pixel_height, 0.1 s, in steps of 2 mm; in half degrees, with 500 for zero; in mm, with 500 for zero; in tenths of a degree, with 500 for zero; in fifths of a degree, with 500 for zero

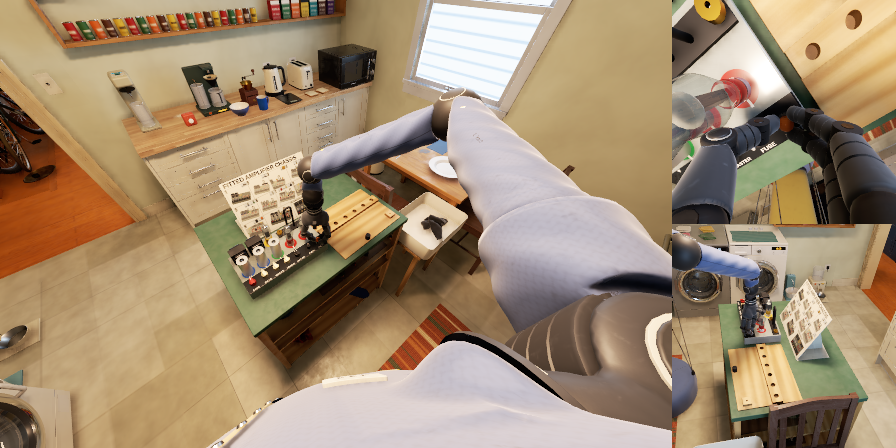R -76 796 603, 1 100 0, 100 -1 3, 7, tips 0 -16 176, 15 13 177, -15 15 178. Base. Head -17 49. Camera 1722, 1 76 65, 100 -1 0

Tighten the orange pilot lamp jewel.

R316237463500499500502t500498500i500501500m500501500 B500500500
